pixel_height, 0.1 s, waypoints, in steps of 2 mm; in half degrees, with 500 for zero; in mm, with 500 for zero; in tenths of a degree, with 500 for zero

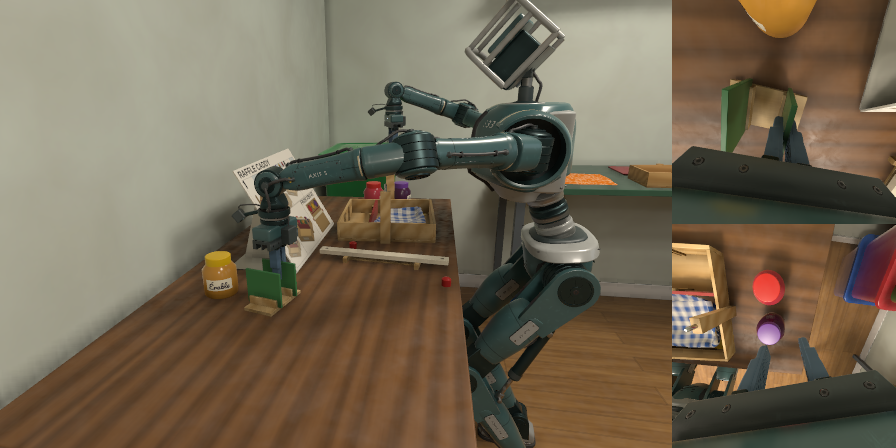R 216 217 1706, -1 100 -1, -12 1 99, 41. L -142 391 900, 0 100 -1, 44 1 90, 5. Base. Camera 1248, -1 30 96, 100 3 0

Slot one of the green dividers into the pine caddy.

R392145516500499500500 L278256447501499501495 B500500500
